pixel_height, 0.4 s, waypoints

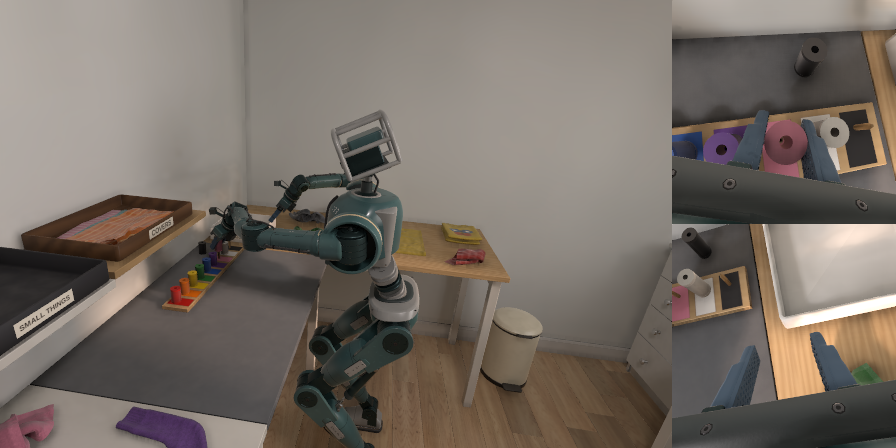R -245 589 1612, -58 81 7, 13 0 99, 52. L -451 656 1428, -51 82 26, 46 -1 89, 32. Base. Camera 732, 2 35 94, 100 -6 0

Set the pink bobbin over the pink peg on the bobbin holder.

R273216143 L216244071500500501497 B500500500
